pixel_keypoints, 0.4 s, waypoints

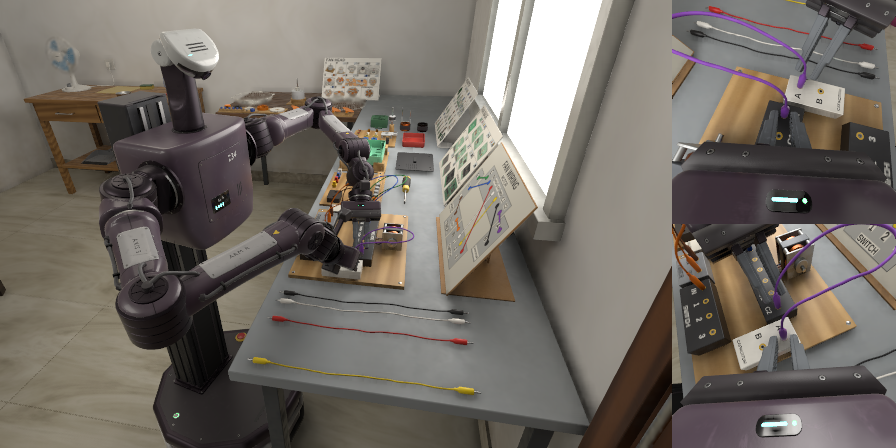R 35 99 1003, 37 30 88, 86 25 -44, 17. L 71 57 1083, 0 97 -25, -100 1 1, 17. Base. Camera 657, -1 -86 -50

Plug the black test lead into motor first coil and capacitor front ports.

R474484369491509382505513380 L525404473518465474531466475 B500500500
